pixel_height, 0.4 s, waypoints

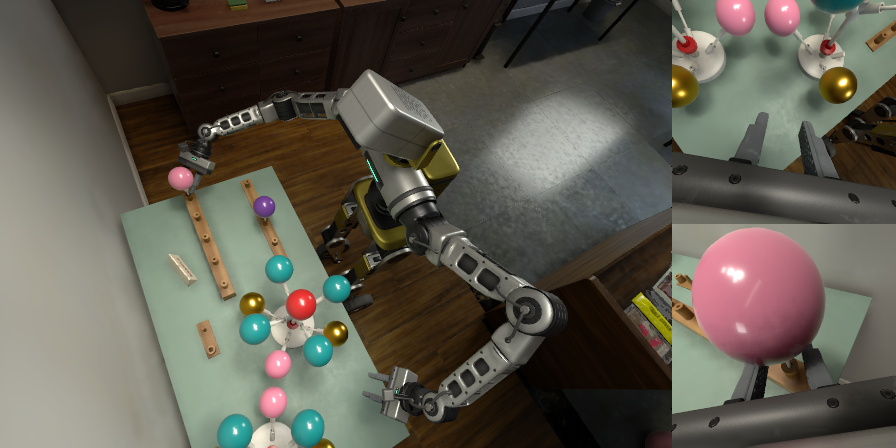R -363 1083 634, -34 54 -77, -92 -1 39, 36. L 247 949 1, -51 84 20, 36 0 93, 36. Base. Camera 1207, 14 89 44, 99 -16 0

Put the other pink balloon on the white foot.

R185187122499500500500 L370384259 B500500500
